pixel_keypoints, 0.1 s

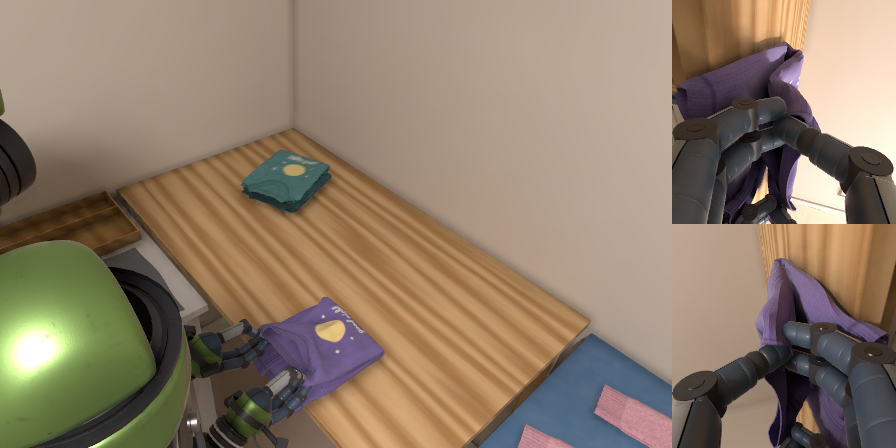R -59 272 891, 66 -26 70, -20 84 50, 0, tips 0 -3 140, 12 7 144, -12 6 144. L -141 213 959, 80 -16 58, 20 -84 -50, 0, tips 0 1 139, 12 -7 145, -12 -5 144. Base. Camera 819, 5 -78 -63

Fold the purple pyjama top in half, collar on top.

R411786500465726500463738500t500499500i500498499m500499499 L364697500t500503502i500502499m500501499 B500500500
